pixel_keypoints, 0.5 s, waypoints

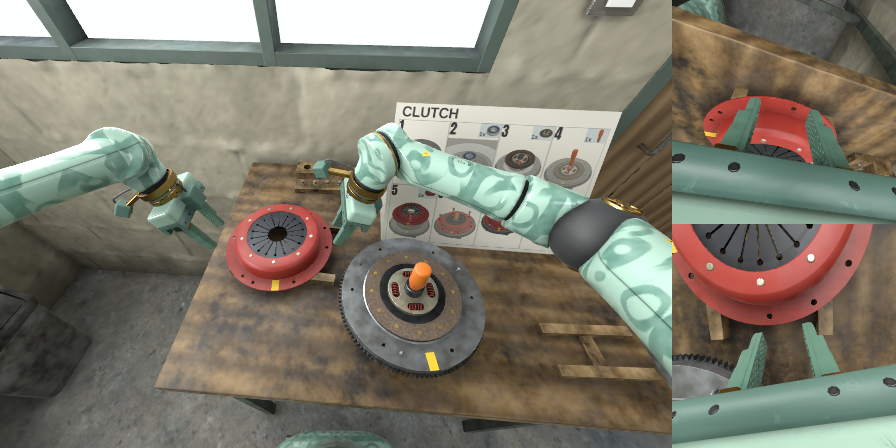R 7 15 576, -34 61 71, -3 -77 64, 40. L -261 17 571, 35 60 72, -2 -77 64, 50. Base. Head 0 50. Camera 517, 0 -64 -77

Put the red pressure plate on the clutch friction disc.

R524472562504539555503508552 L344476565388511548381544562 B500500500
